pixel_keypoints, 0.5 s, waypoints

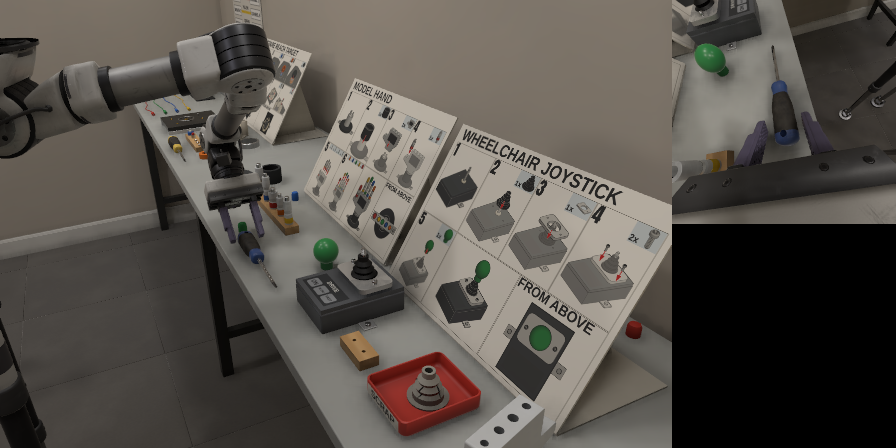R -182 19 1155, 32 90 -29, -91 21 -36, 48. Base. Camera 541, -4 -90 -43

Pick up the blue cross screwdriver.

R397446501418522495405526508 B500500500
